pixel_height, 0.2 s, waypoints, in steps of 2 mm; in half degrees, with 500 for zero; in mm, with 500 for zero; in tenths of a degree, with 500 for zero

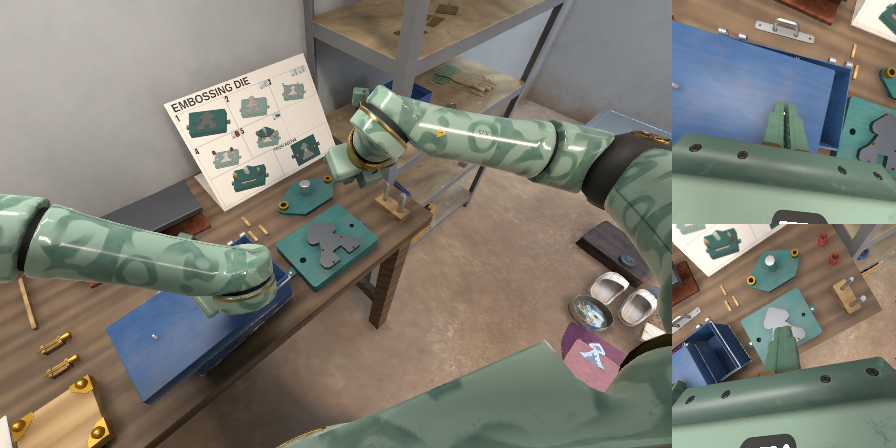R 23 413 442, -20 87 46, 92 0 40, 0. L -204 518 271, -42 82 38, 68 1 73, 4. Base. Camera 1500, 0 78 62, 100 0 0

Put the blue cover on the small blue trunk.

R347176543 L228273491500498501496 B500500500
